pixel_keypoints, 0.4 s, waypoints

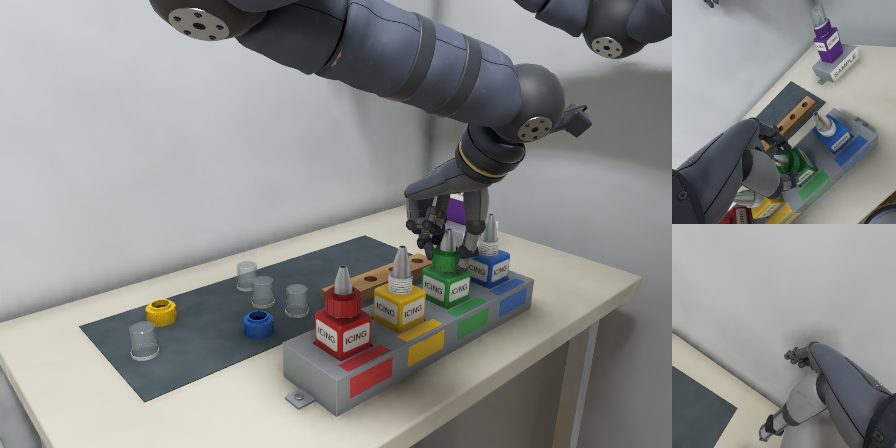R 35 -270 920, 0 94 34, -70 -25 67, 96, tips 15 -12 123, 21 106 124, 4 106 125, -13 107 122, -28 104 102. L 137 36 703, -1 94 34, 49 30 -82, 30, tips 16 -24 124, 24 -69 125, 6 -70 125, -10 -40 63, -21 -40 56. Camera 374, 0 -94 -34

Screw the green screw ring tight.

R522133500 L618399501609551508611535495t500479494i499510498m500511497r500500496l500499497
